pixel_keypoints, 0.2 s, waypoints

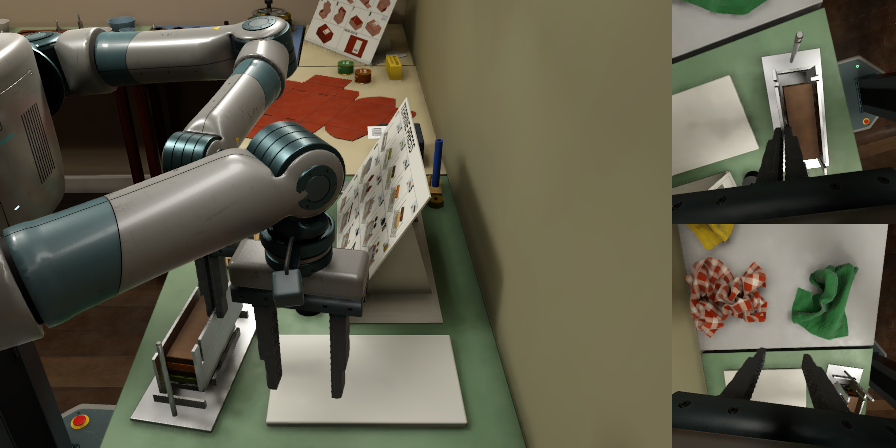R -33 169 680, 1 84 55, -98 -9 17, 60. L -187 131 976, 1 84 54, -98 -9 16, 4. Base. Camera 758, -1 -84 -54

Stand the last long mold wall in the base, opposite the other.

R464602501505736500434721500 L372543511375634510386636511 B500500500
